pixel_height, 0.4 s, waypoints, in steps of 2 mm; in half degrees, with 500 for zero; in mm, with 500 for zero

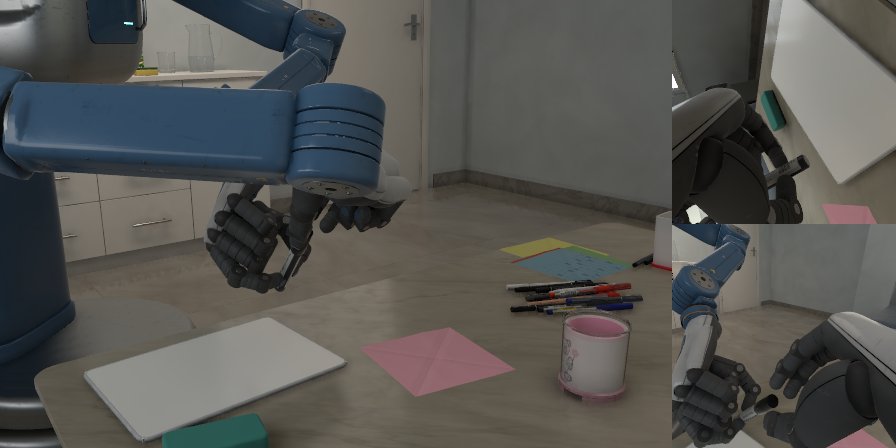R -35 213 791, -34 76 55, 54 -32 78, 26, tips 21 43 177, 34 90 178, 9 90 178, -14 57 94, -30 55 85. L -68 308 856, 70 60 -40, 61 -21 76, 1, tips 24 -50 154, 26 -81 156, 9 -64 89, -15 -60 80, -31 -59 73. Camera 898, -1 26 97, 100 2 0

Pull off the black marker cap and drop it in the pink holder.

R303234333502500502492t500503500i500499500m500498500r500501500l501500500 L290278295500500500499t501487495i502513493m500500500r500500500l501500500
